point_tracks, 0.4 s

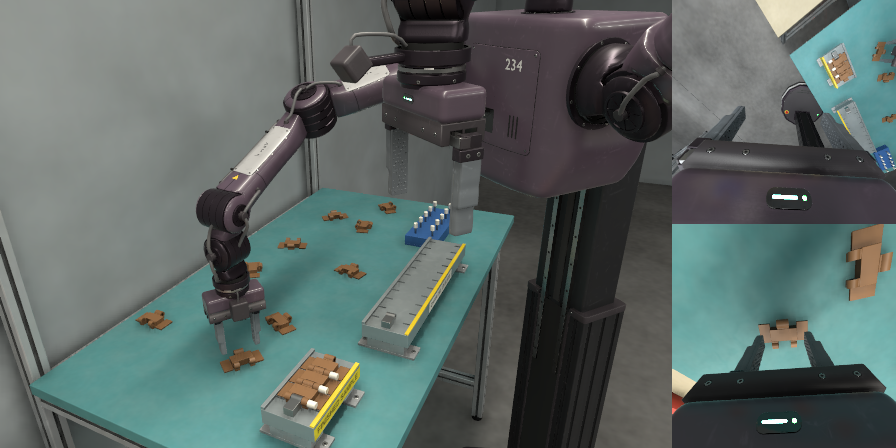R -192 235 1056, 4 92 40, 89 -21 40, 57. L 93 -24 545, 3 91 41, -39 -36 85, 110. Base. Camera 684, -3 -91 -41
0: (231.7, 288.9, 1.008)
1: (219.6, 346.8, 1.040)
2: (256.9, 335.4, 1.071)
10: (430.0, 80.5, 0.496)
11: (394.8, 180.9, 0.600)
12: (463.1, 222.4, 0.490)
base: (0.000, 0.000, 0.000)

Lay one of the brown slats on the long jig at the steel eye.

0: (233.7, 303.1, 1.016)
1: (228.1, 357.7, 1.055)
2: (252.1, 350.1, 1.074)
10: (430.0, 80.8, 0.496)
11: (394.7, 181.2, 0.600)
12: (463.0, 222.9, 0.490)
base: (0.000, 0.000, 0.001)
